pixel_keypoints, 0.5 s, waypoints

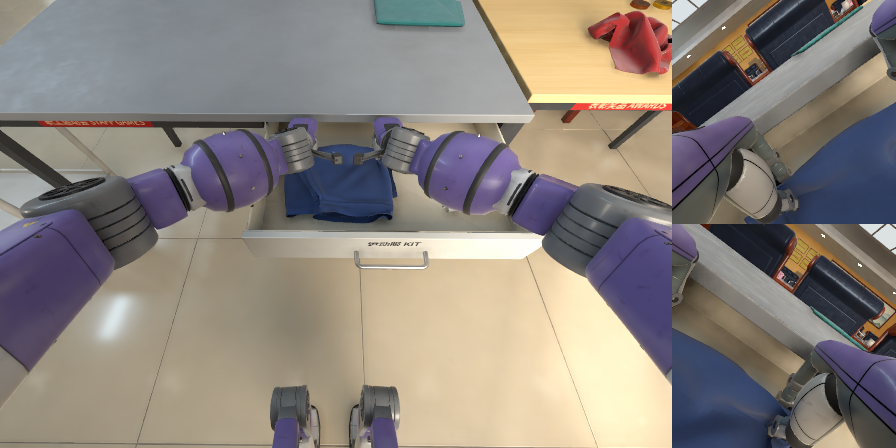R 108 -191 689, 0 21 98, -1 -98 21, 4, tips 16 30 125, 22 49 125, 4 49 126, -12 46 121. L -64 -190 690, 0 22 98, 0 98 -22, 3, tips 15 -34 125, 22 -51 126, 5 -51 127, -13 -49 122. Base. Head 0 60. Camera 1191, 0 -50 -87

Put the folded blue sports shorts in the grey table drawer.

R549350510541393510540385507t505544478i496476487m501488492r500499499 L469351509474394510475387507t506458478i497525487m500514492r501500500 B500500500 E500499
